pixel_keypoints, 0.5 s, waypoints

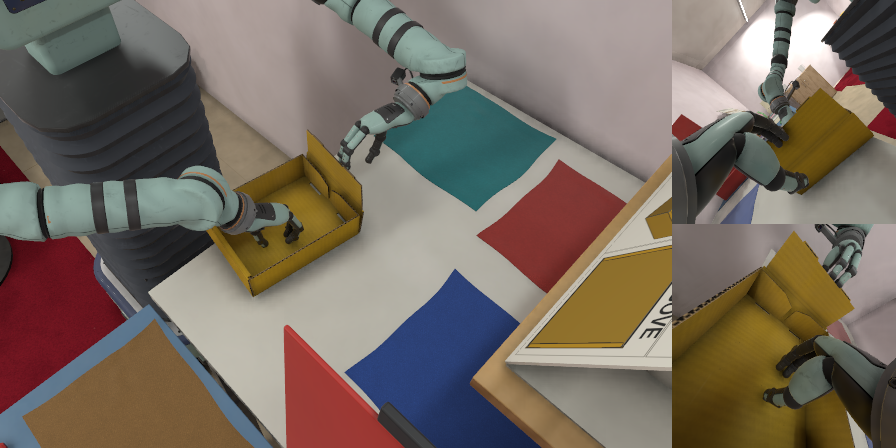R -103 25 924, 3 57 82, 94 -30 18, 28, tips 13 18 105, 18 59 106, 3 58 105. L 37 -111 915, -36 75 55, 70 -17 69, 50, tips 12 -8 104, 18 -71 105, 3 -70 105. Base. Camera 780, -1 -58 -81

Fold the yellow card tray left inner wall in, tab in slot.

R431462507429529507452518506t499504499i500500500m500500500 L531326486520414490488422486t500500500i500500500m501499500 B500500500
